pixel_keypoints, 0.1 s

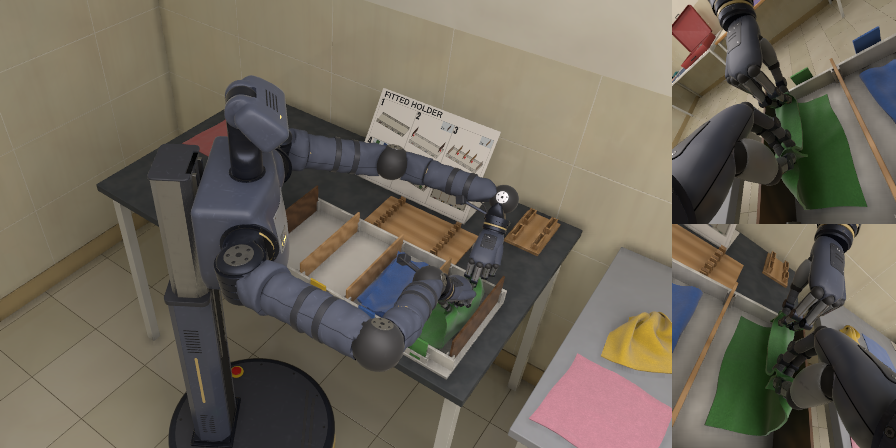R 283 204 1642, 4 69 72, 77 -48 42, 1, tips 15 41 122, 23 57 125, 6 56 124, -10 43 56, -22 42 51. L 352 143 1709, -10 80 59, 39 -52 76, 1, tips 16 -40 123, 23 -58 125, 6 -56 125, -10 -43 56, -22 -42 51. Base. Camera 1336, 2 -75 -66

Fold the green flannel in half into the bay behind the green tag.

R616576501610624502613620500t502512496i499493497m499494497r500500500l501499501 L644529501635579500633584504t501487495i499507498m500507497r500500500l501501500 B500500500
